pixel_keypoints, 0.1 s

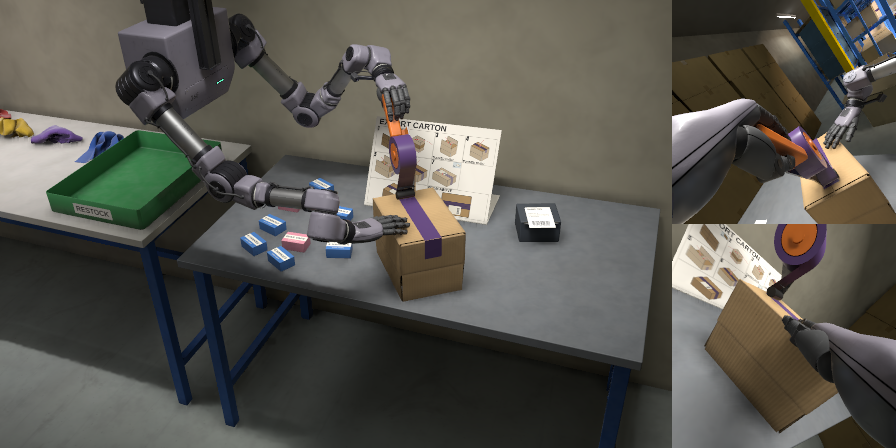R 110 68 1979, 37 66 65, 75 -62 21, 33, tips 56 104 74, 31 146 93, 5 157 98, -20 147 94, -44 123 85. L 160 -309 2085, 17 98 2, -17 0 99, 16, tips 15 -37 123, 22 -68 125, 5 -68 125, -12 -60 122, -31 -61 109. Base. Camera 2043, -7 -84 -54

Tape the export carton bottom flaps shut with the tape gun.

R523496503531546503542532503t500500500i500497504m500496505r500497503l500500500 L545278511551340506552338514t505468483i498523492m500513496r500501500l500501500 B500500500
